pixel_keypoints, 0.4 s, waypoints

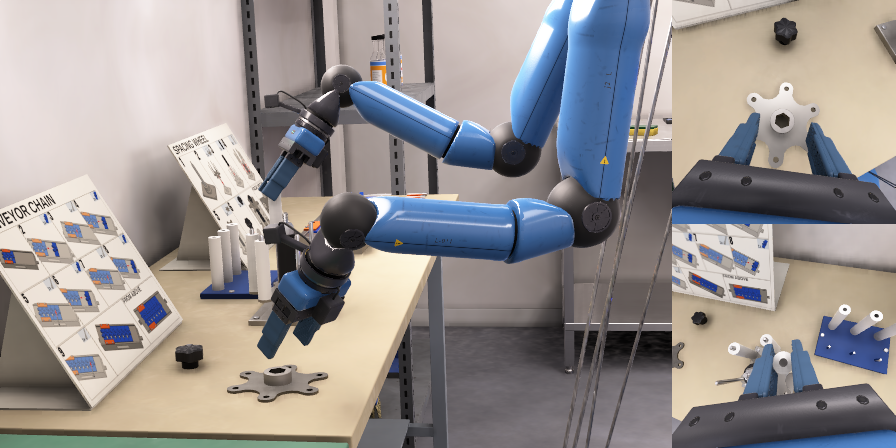R -117 -60 1909, -57 82 0, -25 -17 95, 22. L -70 162 1515, -39 74 55, 67 -18 72, 61. Base. Camera 517, -5 -98 -19

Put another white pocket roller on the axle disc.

R474423507438509510434504504 L482580500 B500500500
